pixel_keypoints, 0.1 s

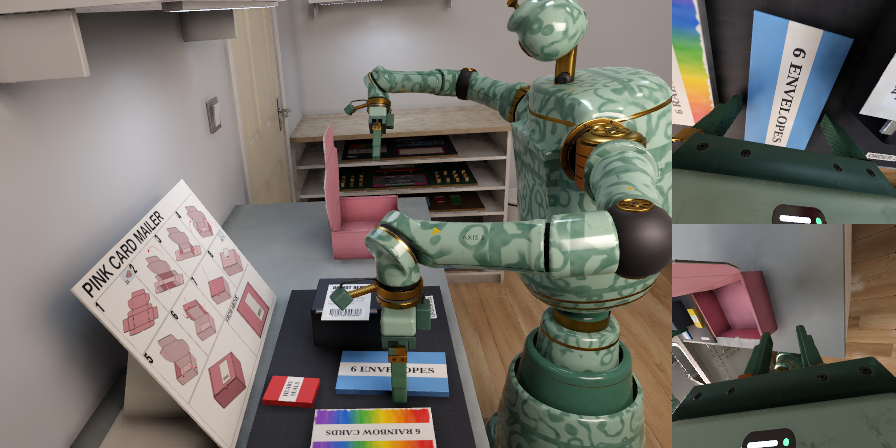R 112 -193 1507, -5 100 -8, 10 9 99, 34. L 98 220 827, 6 92 38, 13 -38 91, 110. Base. Camera 546, -7 -92 -37

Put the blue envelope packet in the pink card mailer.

R541333500539392500539398500 L561612499564681490562750511
